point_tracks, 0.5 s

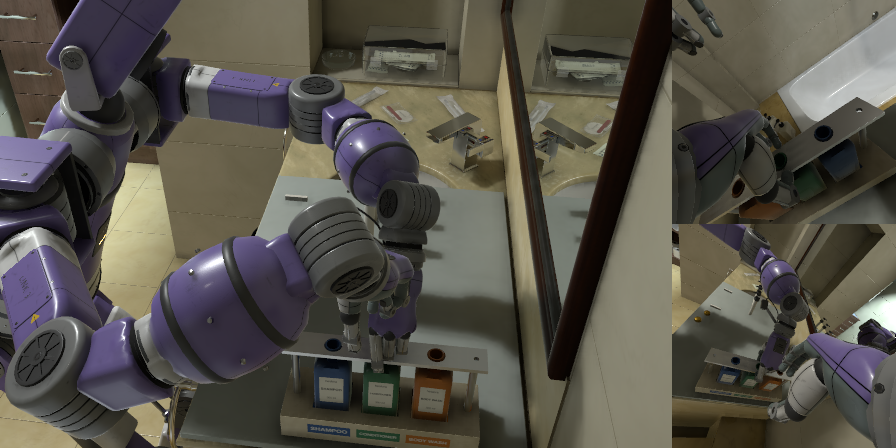R 37 117 801, 1 80 60, 47 -53 70, 50, tips 15 14 124, 23 79 125, 7 79 126, -10 40 66. L 66 190 1000, -3 79 61, 15 -60 79, 23, tips 17 -20 107, 17 -72 107, 6 -45 63, -10 -42 56. Base. Camera 921, 0 -80 -60
0: (369.0, 242.5, 0.729)
1: (353.0, 342.2, 0.776)
2: (379.4, 304.5, 0.825)
3: (0.015, 0.014, 0.124)
4: (0.023, 0.079, 0.125)
5: (0.007, 0.079, 0.126)
6: (-0.010, 0.040, 0.066)
10: (385.8, 293.0, 0.926)
11: (381.4, 342.1, 1.017)
12: (378.4, 364.2, 0.983)
13: (0.017, -0.020, 0.107)
14: (0.017, -0.072, 0.107)
15: (0.006, -0.045, 0.063)
16: (-0.010, -0.042, 0.056)
base: (0.000, 0.000, 0.000)

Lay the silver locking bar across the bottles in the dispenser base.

0: (368.9, 242.5, 0.728)
1: (352.8, 342.4, 0.776)
2: (379.4, 304.4, 0.825)
6: (-0.010, 0.041, 0.065)
10: (385.4, 299.6, 0.934)
11: (380.6, 351.5, 1.018)
12: (378.7, 365.9, 0.996)
13: (0.018, -0.032, 0.103)
14: (0.019, -0.061, 0.103)
15: (0.006, -0.045, 0.064)
